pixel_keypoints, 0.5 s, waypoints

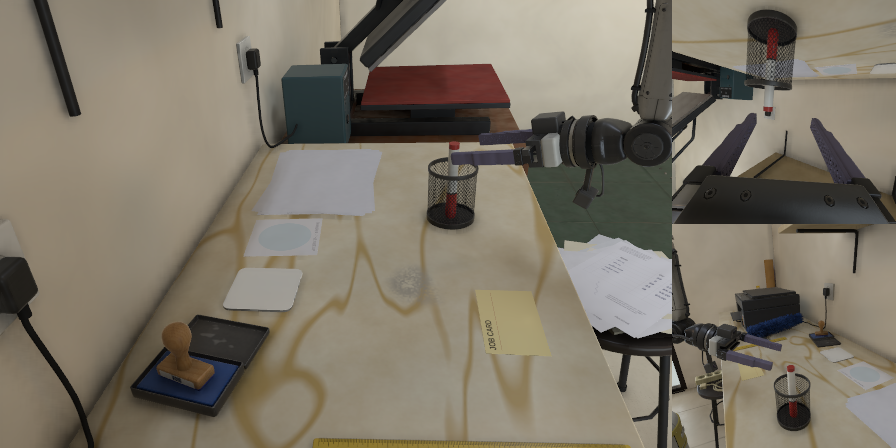R 210 -115 815, -74 -5 67, -63 41 -66, 80. Camera 467, -6 -87 -50

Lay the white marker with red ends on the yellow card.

R721379517659364515627393521
